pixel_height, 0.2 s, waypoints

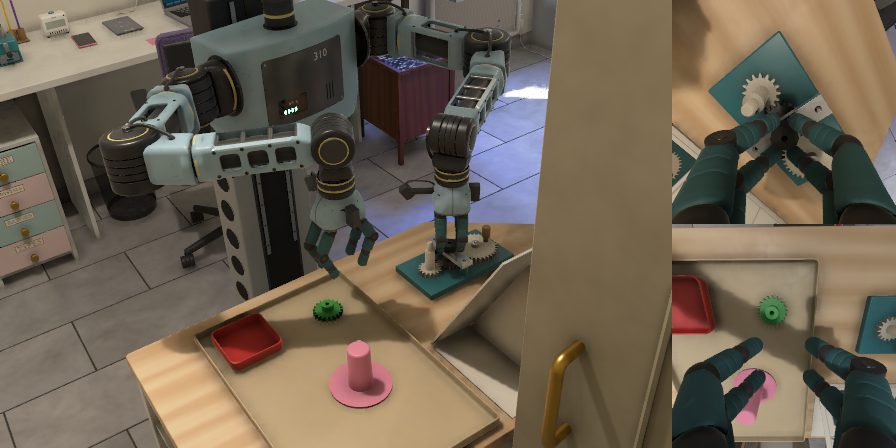R -42 730 966, 0 100 -1, 84 0 54, 39, tips 19 -27 131, 19 27 131, -19 27 131, -19 -27 131. L 154 797 1089, 0 100 0, 6 0 100, 7, tips 18 12 132, 19 -11 132, -19 -10 132, -19 10 131. Base. Camera 862, -4 56 83, 100 7 0

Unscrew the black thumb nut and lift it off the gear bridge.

R341258132501499500501t500500500i500500500m500500500r500499500 L449241065500500500493t500496497i500509497m500508497r500493497 B501500500
